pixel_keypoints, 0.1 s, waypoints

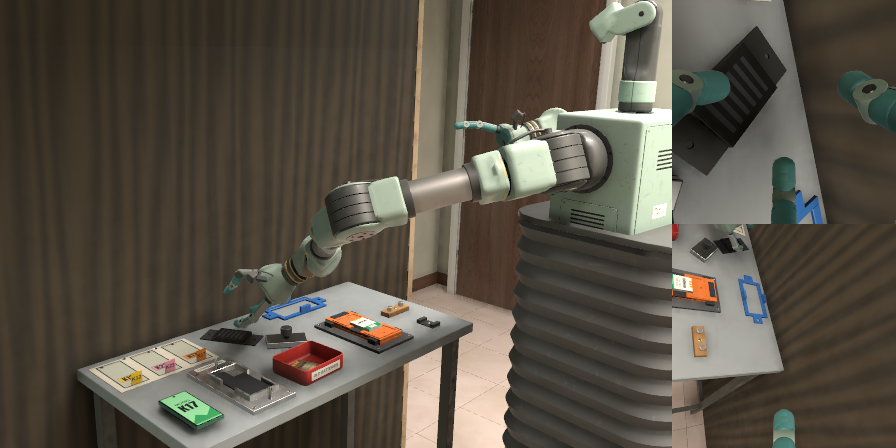R 339 -171 1734, -93 36 -13, -27 -37 89, 142, tips 0 -82 147, 71 41 147, -71 41 147. L -215 189 1578, -76 52 39, -57 -82 -1, 76, tips 0 46 147, 40 -23 147, -40 -23 146. Camera 648, 1 -97 -25

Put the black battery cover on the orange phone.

R676373501649411501620384500 L430597505378607500403662503t500500500i500500500m500500500
